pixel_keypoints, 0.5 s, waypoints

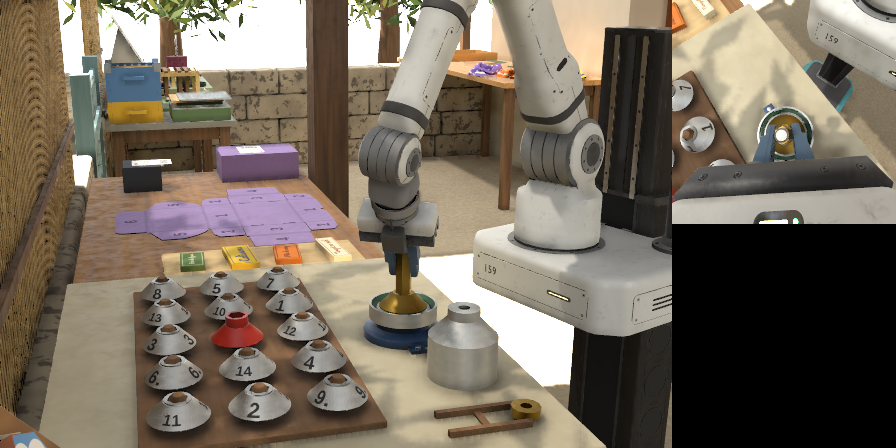R 105 65 1276, 14 71 69, 96 7 -27, 22. Camera 511, -1 -96 -27

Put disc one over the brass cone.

R559480500547560502586566498
